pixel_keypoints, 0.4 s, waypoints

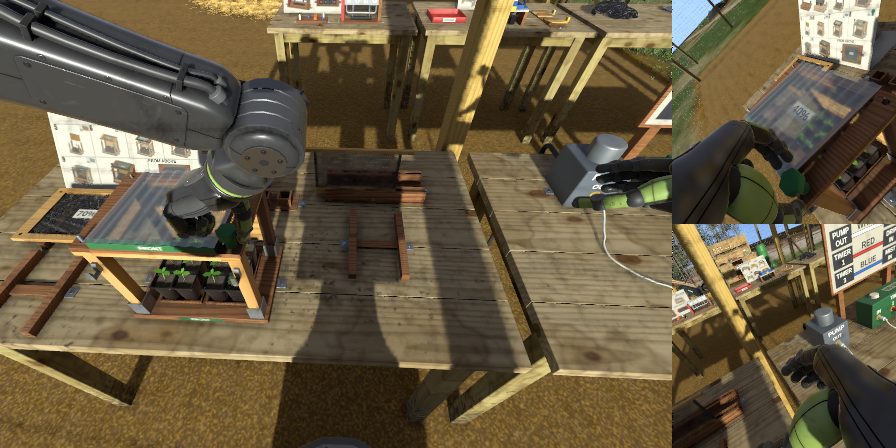R 376 -55 444, -55 -5 83, 73 -51 46, 79, tips 15 0 124, 21 94 125, 4 94 125, -12 93 122, -28 95 107. L -162 8 442, -4 65 76, 95 26 -17, 42, tips 15 -18 125, 24 -76 126, 6 -76 125, -10 -40 66, -22 -39 60. Base. Head 2 48. Camera 608, 0 -67 -74

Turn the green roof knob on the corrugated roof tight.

R876434502745467499770419504t500501500i500500500m501500500r500500500l500500500 L364407501397511508380504494t500486500i500513500m500514500r500500500l500500500 B500500500
